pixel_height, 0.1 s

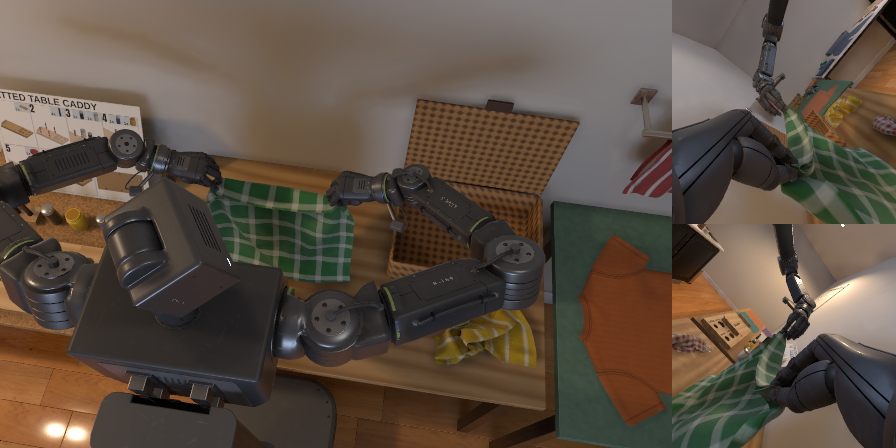R 4 1072 599, -43 88 19, -89 -45 6, 0, tips 14 32 105, 17 43 106, 7 41 106, -10 38 102, -23 40 92. L -265 1073 640, 48 88 6, -87 46 20, 0, tips 10 -32 105, 17 -40 105, 2 -41 106, -11 -38 102, -24 -40 92. Base. Camera 1420, 1 89 45, 100 -1 0

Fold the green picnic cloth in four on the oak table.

R337189305512502489500t503529485i499485493m497492496r500500500l500500500 L223175305514497506500t506472487i499513494m502508496r500499500l500499500
